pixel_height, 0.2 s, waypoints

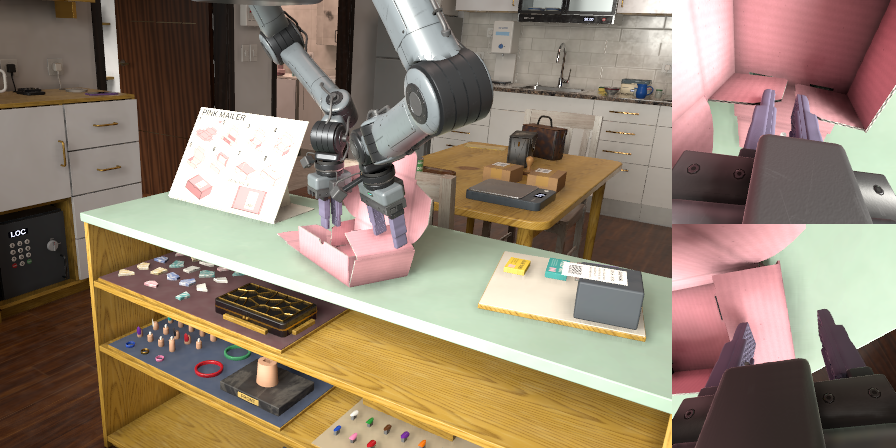R 126 396 1195, 24 94 22, 51 7 -86, 64. L 4 438 1401, 6 100 8, -87 9 -48, 19. Base. Camera 509, 1 30 95, 100 -4 0

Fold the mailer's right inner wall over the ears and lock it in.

R388234112500500500500 L326224059500500501499 B500500500
